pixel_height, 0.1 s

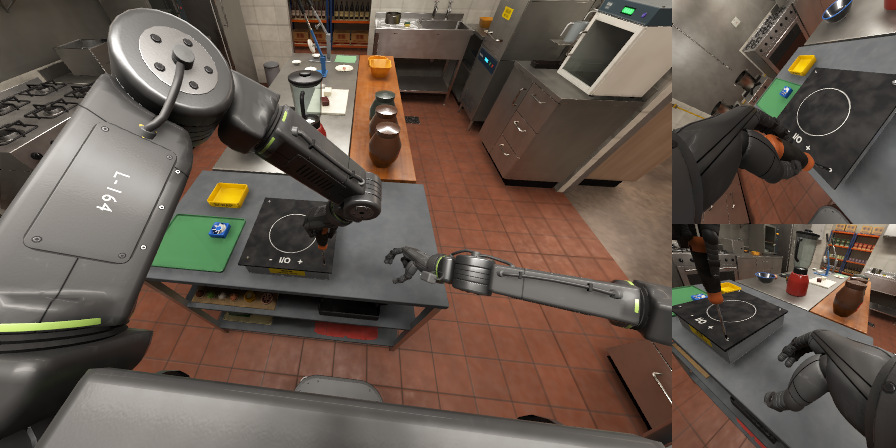R 151 547 275, -52 85 -8, -15 -1 99, 44, tips 12 11 104, 20 67 105, 5 68 105, -8 34 55, -18 33 50. L -36 466 340, 0 100 0, 93 0 -37, 24, tips 14 -19 104, 20 -55 106, 5 -58 105, -9 -36 47, -18 -35 43. Base. Head 6 52. Camera 720, 0 78 62, 100 0 0

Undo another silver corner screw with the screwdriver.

R392269173500500500501t500500500i500500500m500500500r500500500l500500500 L321231260500526500485t501480495i499507498m500511496r500501500l500500500
